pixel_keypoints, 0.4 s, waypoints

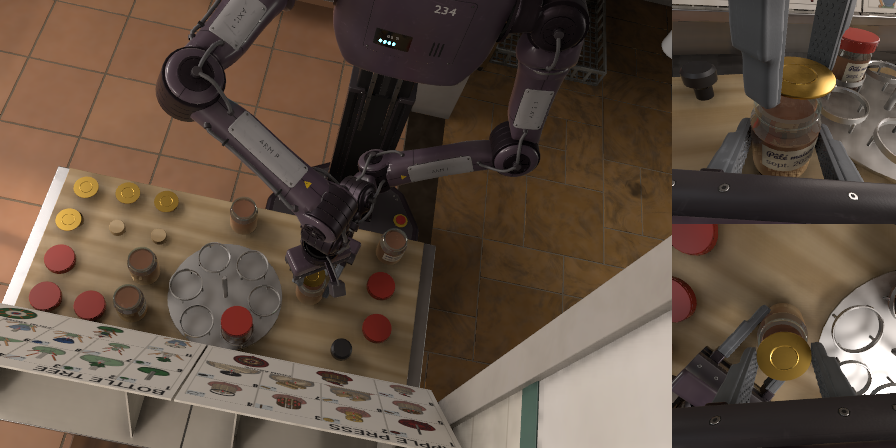R -45 98 1321, -13 42 90, -90 33 -28, 50. L -49 125 1383, -44 89 -10, -90 -44 7, 57. Base. Camera 2227, 13 -42 -90

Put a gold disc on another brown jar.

R484539499490567498464582501 L501511500461579500489600500 B500500500
